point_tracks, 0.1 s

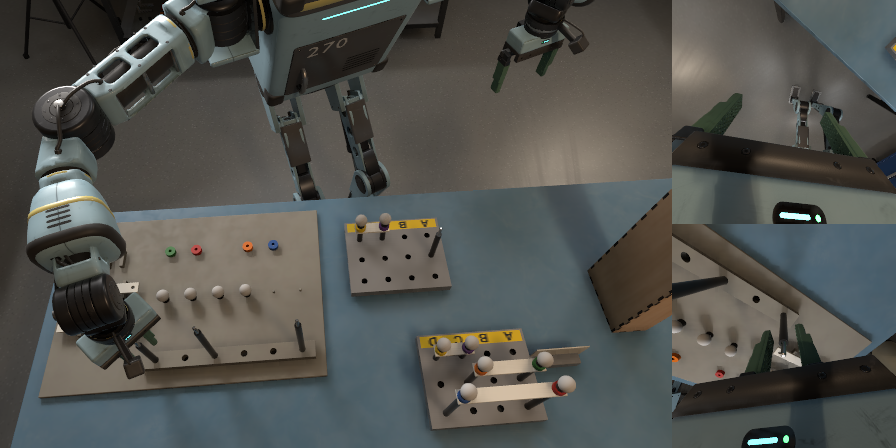R -344 218 829, -1 52 86, -65 65 -40, 32. L 395 -315 1013, 0 53 85, -90 37 -23, 110. Base. Camera 923, 0 -53 -85
0: (113.3, 324.3, 0.726)
1: (151.5, 336.0, 0.839)
2: (127.7, 358.1, 0.819)
10: (539.0, 27.3, 0.911)
11: (493.6, 85.5, 0.998)
12: (542.5, 67.5, 1.028)
base: (0.000, 0.000, 0.000)

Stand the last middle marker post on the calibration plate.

0: (114.0, 324.8, 0.729)
1: (152.1, 336.5, 0.842)
2: (128.3, 358.5, 0.821)
10: (539.0, 27.2, 0.911)
11: (493.5, 85.5, 0.998)
12: (542.4, 67.5, 1.028)
